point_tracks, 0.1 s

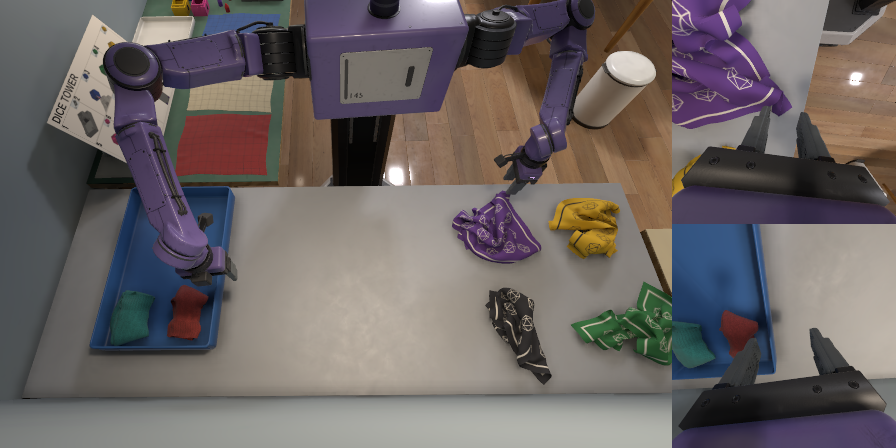R -283 124 846, 2 42 91, 99 -12 4, 70. L 518 -119 1053, 1 43 90, 5 -90 43, 39. Base. Camera 1757, -1 -42 -91
0: (197.5, 258.4, 0.737)
1: (197.0, 277.2, 0.844)
2: (234.9, 272.7, 0.847)
10: (529.5, 158.8, 0.945)
11: (508.4, 174.6, 1.066)
12: (511.5, 191.5, 1.040)
base: (0.000, 0.000, 0.000)

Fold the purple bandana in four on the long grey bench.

0: (197.4, 258.3, 0.737)
1: (197.0, 277.1, 0.844)
2: (234.9, 272.6, 0.847)
10: (526.7, 158.6, 0.965)
11: (506.2, 176.3, 1.084)
12: (509.7, 192.3, 1.056)
